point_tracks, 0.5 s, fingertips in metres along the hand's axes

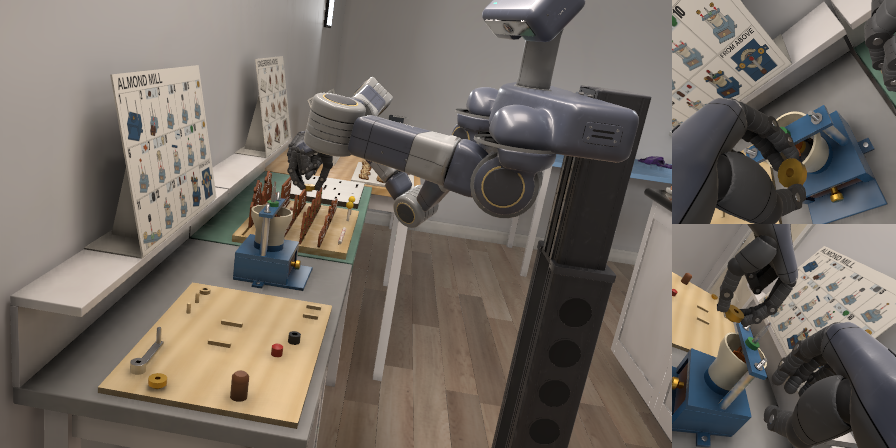R -72 -129 1536, -38 90 -20, -32 -33 -89, 20, tips 15 30 124, 21 64 125, 4 64 125, -12 65 122, -28 67 109. L -61 -90 1401, -13 95 28, 99 12 4, 20, tips 15 -27 124, 24 -62 125, 6 -61 125, -10 -43 56, -22 -42 51. Base. Camera 549, 13 -95 -29
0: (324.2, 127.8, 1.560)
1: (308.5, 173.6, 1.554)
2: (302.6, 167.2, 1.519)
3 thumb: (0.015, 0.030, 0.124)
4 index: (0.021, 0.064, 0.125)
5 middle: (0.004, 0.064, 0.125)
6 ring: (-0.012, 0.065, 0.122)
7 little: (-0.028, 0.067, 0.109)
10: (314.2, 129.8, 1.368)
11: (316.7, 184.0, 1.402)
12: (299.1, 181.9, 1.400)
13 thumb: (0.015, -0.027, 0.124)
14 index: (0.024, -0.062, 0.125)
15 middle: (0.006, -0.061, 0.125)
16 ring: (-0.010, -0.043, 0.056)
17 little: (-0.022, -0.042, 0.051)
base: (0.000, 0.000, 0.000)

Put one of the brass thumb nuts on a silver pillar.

0: (324.0, 127.7, 1.559)
1: (308.3, 173.6, 1.554)
2: (302.4, 167.2, 1.518)
3 thumb: (0.015, 0.029, 0.124)
5 middle: (0.004, 0.065, 0.125)
10: (283.9, 128.9, 1.404)
11: (283.4, 181.3, 1.439)
12: (272.7, 179.9, 1.437)
13 thumb: (0.015, -0.042, 0.119)
14 index: (0.022, -0.054, 0.123)
15 middle: (0.006, -0.056, 0.123)
16 ring: (-0.011, -0.043, 0.056)
17 little: (-0.021, -0.041, 0.052)
